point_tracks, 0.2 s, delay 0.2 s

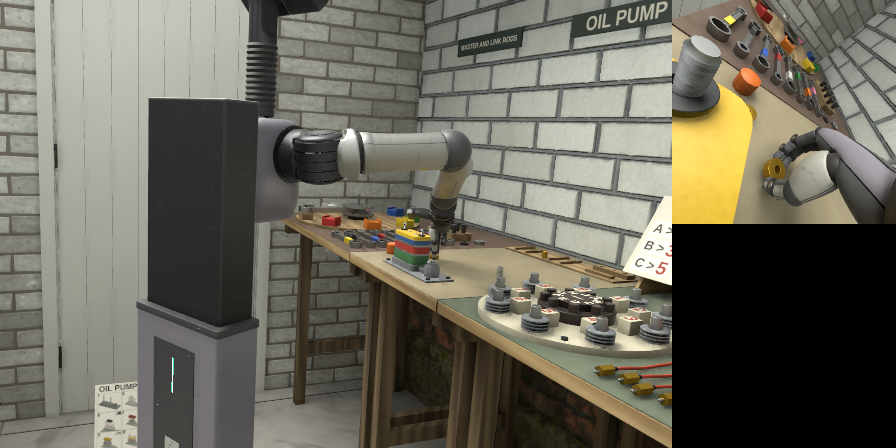R 278 86 1634, -5 99 16, 17 -14 97, 22, tips 13 22 104, 20 56 105, 5 57 105, -8 34 51. Base. Camera 1203, 6 -99 -16
0: (436.6, 211.3, 1.616)
1: (433.2, 254.7, 1.614)
2: (433.3, 251.8, 1.654)
3: (0.013, 0.022, 0.104)
4: (0.020, 0.056, 0.105)
5: (0.005, 0.057, 0.105)
6: (-0.008, 0.034, 0.051)
base: (0.000, 0.000, 0.000)

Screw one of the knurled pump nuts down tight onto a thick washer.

0: (434.6, 183.5, 1.561)
1: (431.6, 228.1, 1.567)
2: (430.8, 226.5, 1.593)
3: (0.014, 0.035, 0.101)
4: (0.019, 0.050, 0.103)
5: (0.005, 0.052, 0.103)
6: (-0.008, 0.034, 0.049)
